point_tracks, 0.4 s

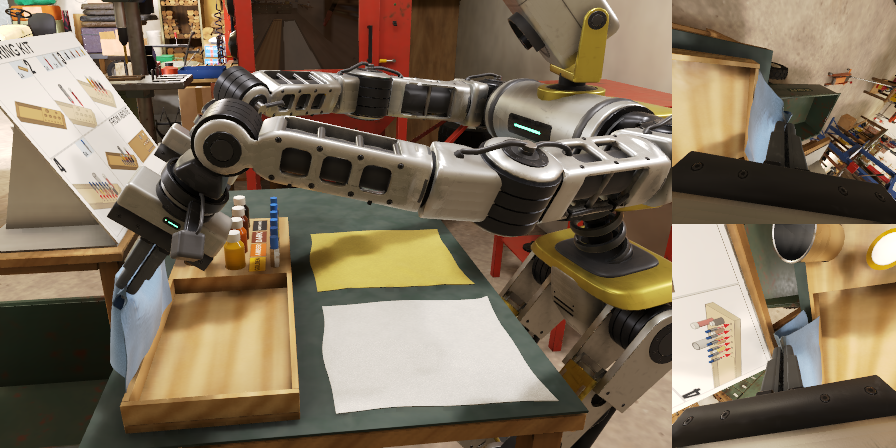R -250 -14 792, -57 80 16, 80 51 31, 2. L -227 61 606, -60 69 40, -80 -52 -30, 2. Base. Camera 453, -1 -93 -37
0: (207.2, 145.4, 0.774)
1: (156.0, 209.5, 0.789)
2: (169.8, 217.5, 0.796)
10: (183.1, 201.4, 0.557)
11: (121.4, 273.0, 0.602)
12: (139.7, 282.7, 0.609)
base: (0.000, 0.000, 0.000)

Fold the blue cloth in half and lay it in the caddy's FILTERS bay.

0: (207.3, 145.3, 0.774)
1: (156.8, 209.8, 0.789)
2: (169.1, 216.9, 0.796)
10: (183.2, 201.6, 0.557)
11: (120.8, 272.9, 0.602)
12: (140.3, 283.3, 0.609)
